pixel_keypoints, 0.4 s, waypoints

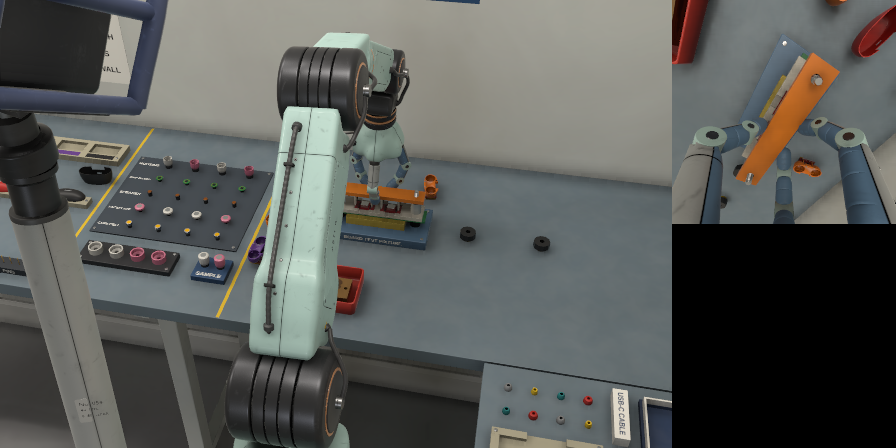R 78 -69 1481, 2 74 67, 21 -66 72, 38, tips 0 -30 146, 22 13 146, -21 12 146. Base. Camera 1002, -2 -76 -65

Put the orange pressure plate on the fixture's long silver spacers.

R542367499539455503543434496t500505498i500497500m500497499 B500500500
